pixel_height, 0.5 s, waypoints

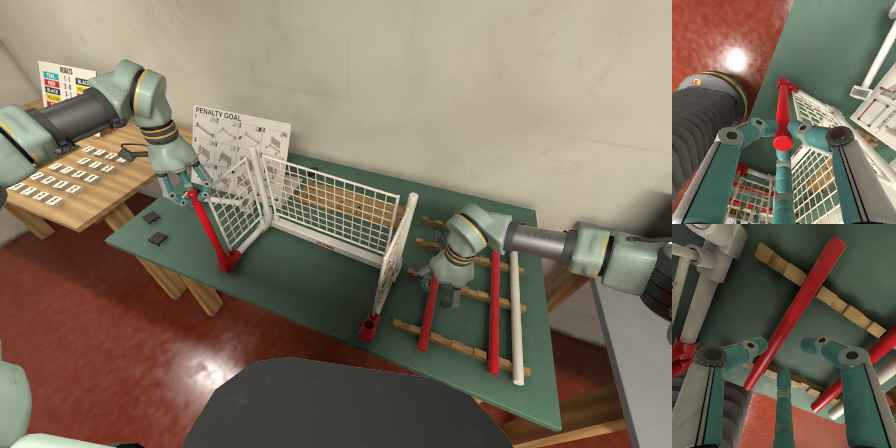R 263 630 364, 0 100 0, 93 0 -38, 44, tips 0 -30 147, 26 15 147, -25 15 146. L -334 423 495, 1 100 0, -54 1 84, 14, tips 0 13 145, 12 -8 146, -14 -8 145. Base. Head 8 46. Camera 715, 0 72 69, 100 0 0

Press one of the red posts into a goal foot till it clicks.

R439291086500501500501t500500500i501501500m501500500 L191194297499500501504t500503500i502499501m498499500 B500500500
